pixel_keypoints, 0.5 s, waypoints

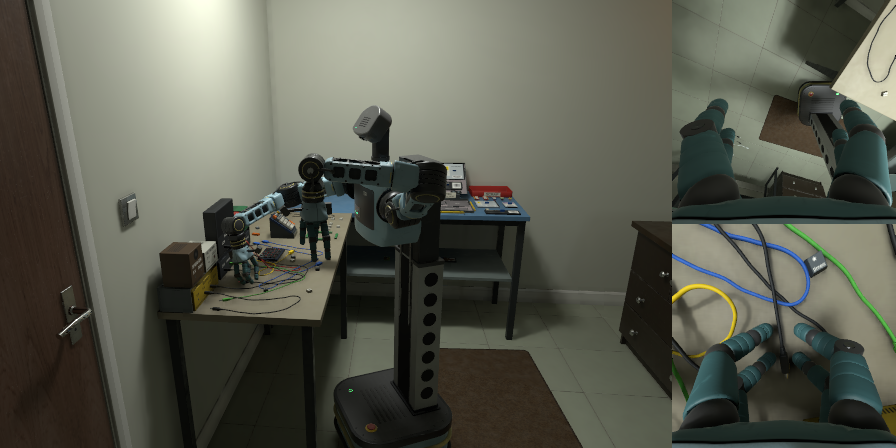R -335 214 1846, 24 94 23, -32 30 -90, 20, tips 19 -19 131, 19 18 131, -19 17 131, -19 -17 131. L -58 64 1296, 1 95 31, -30 -29 91, 112, tips 19 66 131, 19 -66 131, -19 -66 131, -19 66 131. Base. Camera 1600, -1 -95 -31

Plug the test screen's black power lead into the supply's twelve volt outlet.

R411525490415566492412571498t500500500i500499500m500501500r500499500 L477470500472522500484546500 B500500500
